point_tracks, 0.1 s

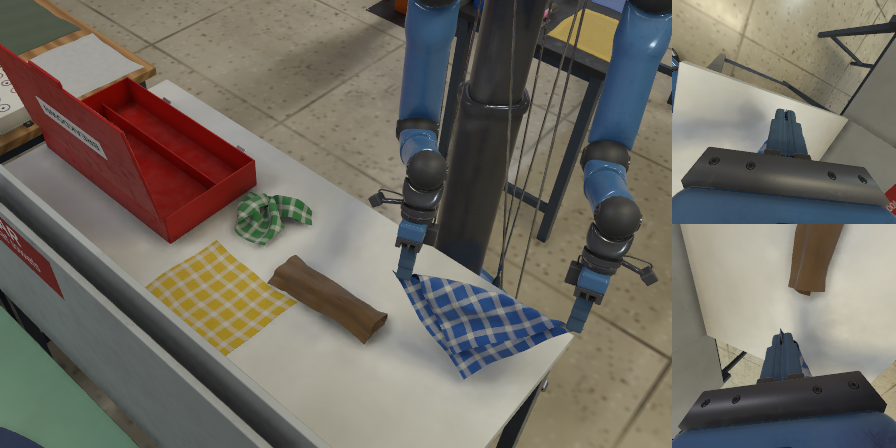R 138 96 1422, -14 89 44, 30 -39 87, 3. L 450 187 1330, -19 89 41, -40 32 -86, 2. Base. Camera 1305, 3 -69 -72
0: (415.4, 217.8, 1.369)
1: (402.6, 273.4, 1.412)
2: (405.0, 268.4, 1.432)
10: (596.5, 267.2, 1.281)
11: (574.0, 325.2, 1.321)
12: (575.3, 320.0, 1.340)
base: (0.000, 0.000, 0.000)

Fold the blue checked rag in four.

0: (413.0, 212.9, 1.360)
1: (398.9, 269.8, 1.399)
2: (402.1, 264.5, 1.421)
10: (595.8, 265.7, 1.274)
11: (574.8, 324.1, 1.314)
12: (575.3, 319.1, 1.332)
